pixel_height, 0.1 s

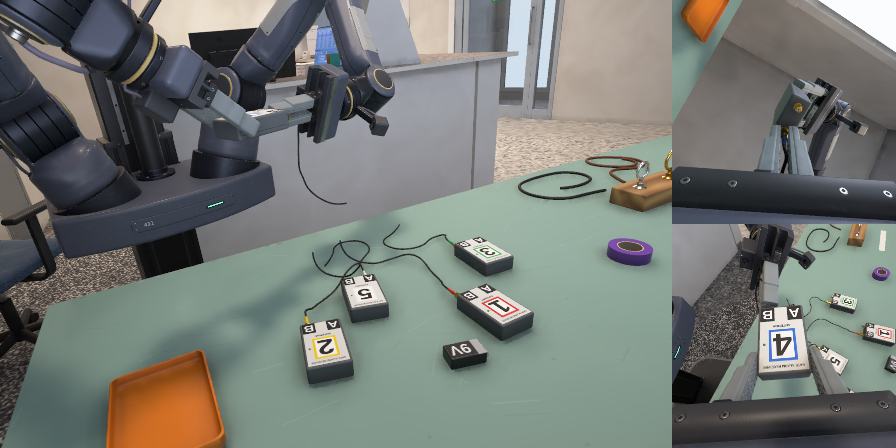R -140 84 539, 50 66 56, 75 0 -66, 54. L -93 90 618, -66 0 -75, 29 -92 -26, 7. Camera 362, -4 40 92, 100 9 0

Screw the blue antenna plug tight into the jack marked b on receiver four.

R232123278500500500490 L277114273460500454493
